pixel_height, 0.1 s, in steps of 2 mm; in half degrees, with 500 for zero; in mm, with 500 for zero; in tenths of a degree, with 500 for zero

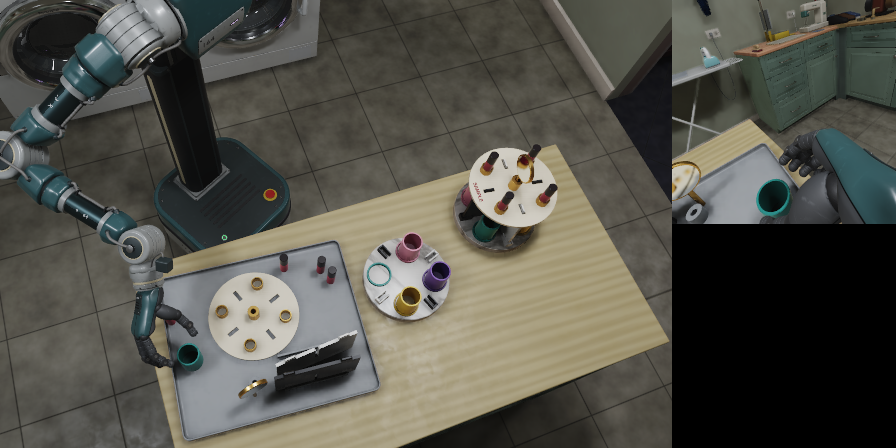R -234 1262 294, 62 66 -42, -55 -1 -83, 60, tips 15 9 125, 21 84 125, 4 84 126, -12 84 122, -28 87 109. Base. Camera 2175, 6 91 42, 100 -7 0

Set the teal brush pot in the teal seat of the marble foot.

R181348451500500500501t500500500i500500500r500500500l500500500 B500500500
